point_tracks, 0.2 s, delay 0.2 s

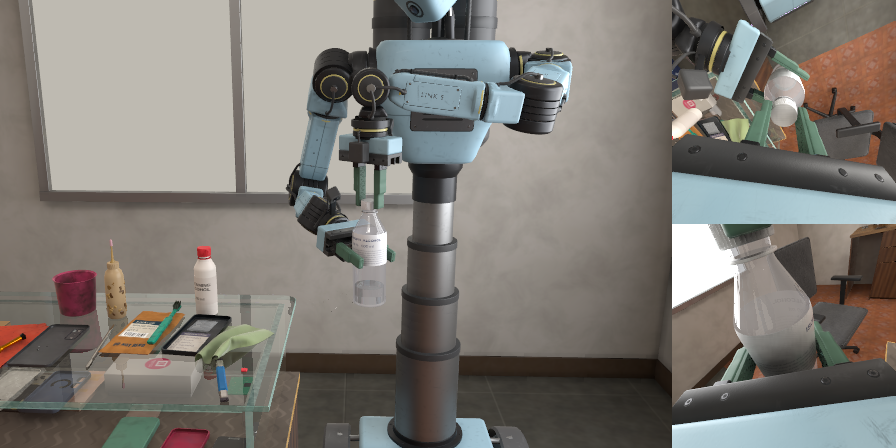R 72 65 1242, 53 39 -75, -84 14 -52, 63. L 63 -44 1229, 0 97 25, 78 15 -61, 31. Camera 493, 0 -97 -25
0: (339.2, 231.6, 1.333)
1: (390.6, 253.4, 1.264)
2: (354.8, 260.8, 1.221)
10: (369.2, 135.4, 1.199)
11: (379.7, 201.4, 1.213)
12: (357.7, 197.8, 1.244)

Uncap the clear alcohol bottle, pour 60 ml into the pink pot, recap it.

0: (338.8, 231.6, 1.333)
1: (388.9, 253.7, 1.263)
2: (355.5, 260.7, 1.223)
10: (368.9, 134.7, 1.198)
11: (380.5, 198.3, 1.232)
12: (357.2, 199.6, 1.224)
